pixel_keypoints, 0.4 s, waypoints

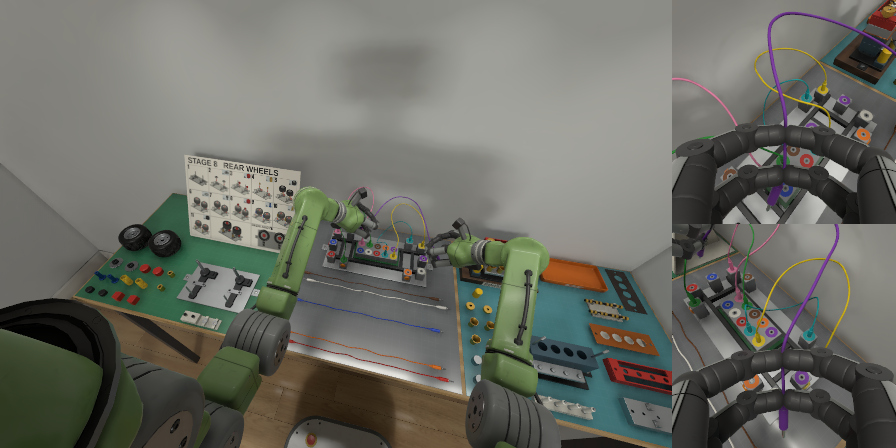R 283 68 771, -41 0 91, 79 -49 36, 0, tips 18 -7 131, 18 5 131, -18 6 131, -18 -8 131. L 104 -7 810, 65 16 74, 46 70 -55, 0, tips 18 6 132, 18 -5 132, -18 -6 131, -18 6 132. Base. Camera 1636, 0 -66 -75

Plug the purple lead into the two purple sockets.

R627528530592513525597509523t500504497i500494496m500493496r500507496 L531498517556497512552491511t500488491i500517488m500517488r500482488 B500500500
